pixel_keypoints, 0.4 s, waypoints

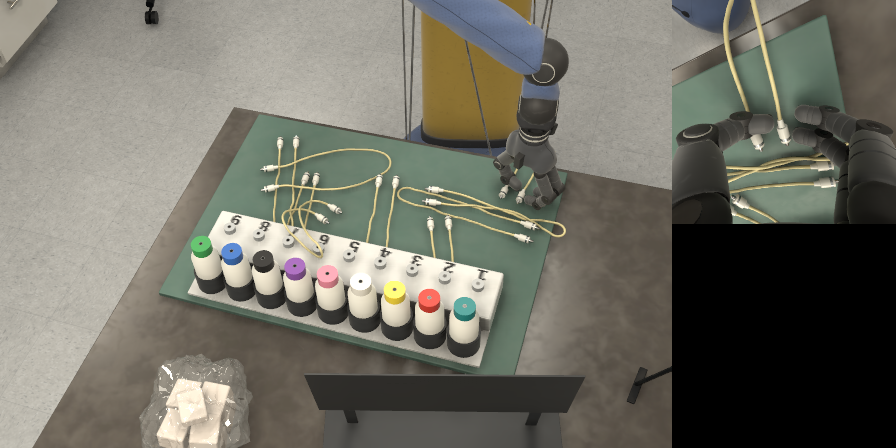R 408 -67 2011, 6 62 78, 72 52 -47, 22, tips 0 -23 159, 15 22 160, -15 22 160. Base. Camera 1548, -8 -64 -77

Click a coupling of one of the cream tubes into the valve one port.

R691398502680449500691460503t500505500i500492500m500492500 B500500500
